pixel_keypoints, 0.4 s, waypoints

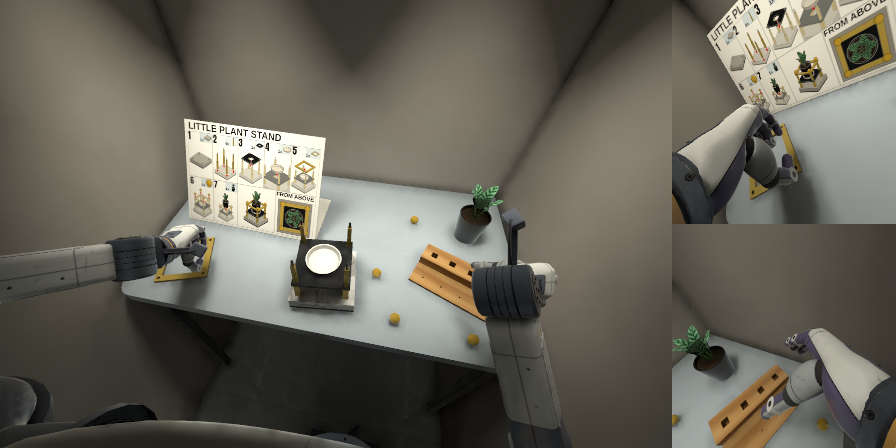R 350 91 570, 6 3 100, 100 8 -6, 96, tips 15 -12 123, 21 106 124, 4 106 125, -13 107 122, -28 104 102. L -337 78 705, 6 55 83, 8 83 -55, 19, tips 17 -23 106, 17 -71 107, 6 -43 74, -10 -40 66, -21 -39 59. Base. Camera 1479, 0 -66 -75

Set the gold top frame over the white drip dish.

R709579500639561500697568500t500500500i500500500r500500500 L320529558340581532345558543t500500500i500500500m500500500r500500500l500500500 B500500500
